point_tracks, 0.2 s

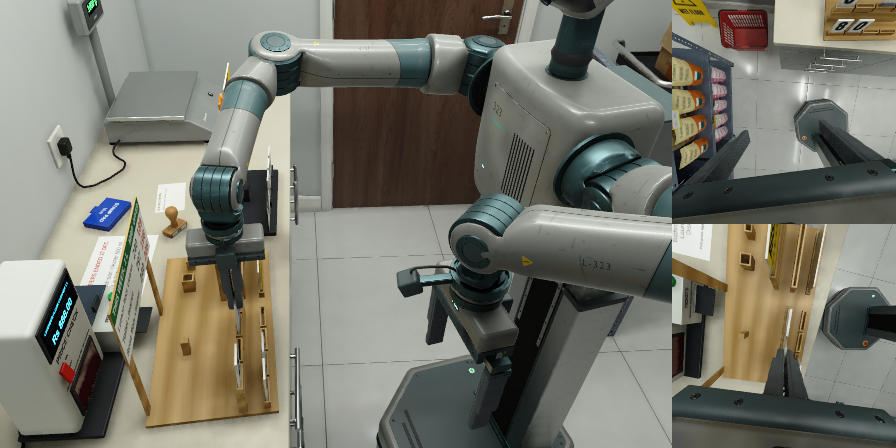R -190 144 1053, -1 77 64, 99 -9 11, 3. L 164 208 770, -1 76 65, -27 -62 73, 128. Base. Camera 937, 1 -77 -64
0: (226.7, 252.5, 0.976)
1: (228.1, 299.9, 1.052)
2: (240.4, 298.7, 1.054)
10: (468.5, 317.0, 0.693)
11: (432.7, 333.0, 0.824)
12: (479.1, 421.6, 0.716)
base: (0.000, 0.000, 0.000)

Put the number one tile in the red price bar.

0: (223.5, 230.6, 0.945)
1: (226.1, 281.0, 1.021)
2: (237.1, 279.9, 1.023)
10: (468.9, 316.8, 0.693)
11: (432.9, 332.9, 0.824)
12: (479.5, 421.5, 0.716)
